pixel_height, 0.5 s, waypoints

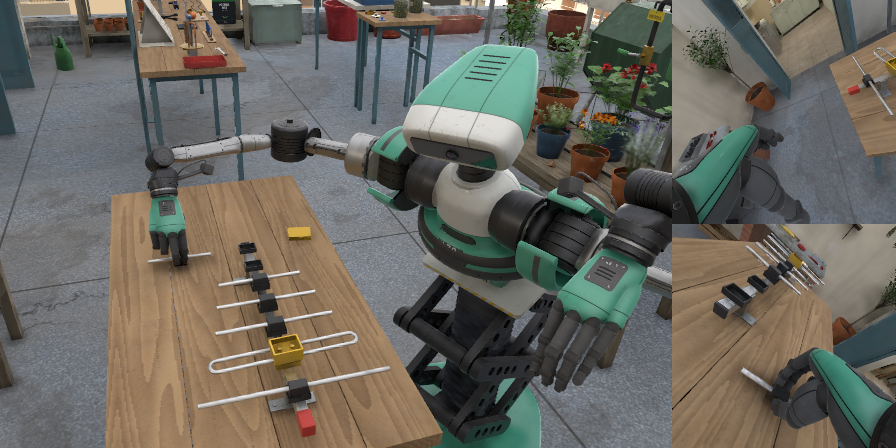R -337 733 1089, -1 100 1, 30 1 -95, 15, tips 15 31 124, 24 60 125, 6 60 125, -10 41 66, -21 39 59. L 305 495 545, 0 100 0, 75 0 66, 96, tips 15 12 123, 21 -106 124, 4 -106 125, -13 -107 122, -28 -104 102. Base. Camera 758, 1 51 86, 100 -3 0

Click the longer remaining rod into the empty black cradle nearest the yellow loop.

R190239078500500500486t502520492i498491497m499491496r500500494l501501496 L565348263 B500500500
